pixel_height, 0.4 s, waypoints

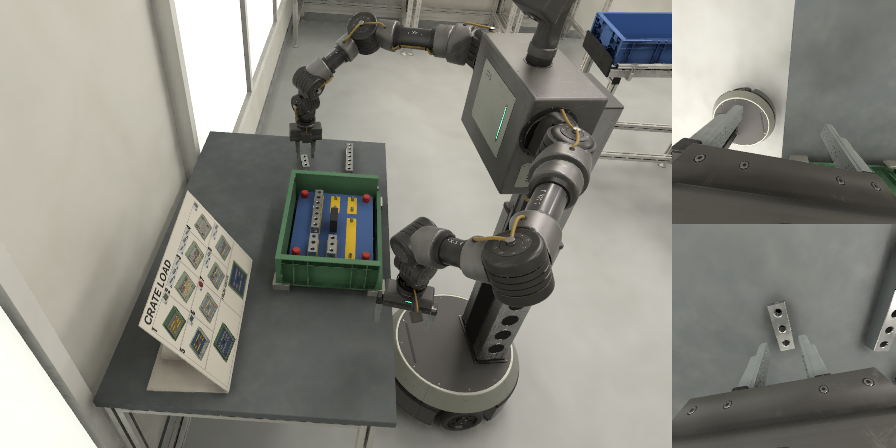R -61 1034 1458, 0 100 0, 99 0 16, 41. L 209 984 709, 0 100 0, -98 0 20, 110. Base. Camera 1096, 3 68 73, 100 -5 0

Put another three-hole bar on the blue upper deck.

R304153053500500500500 L402320112 B500500501
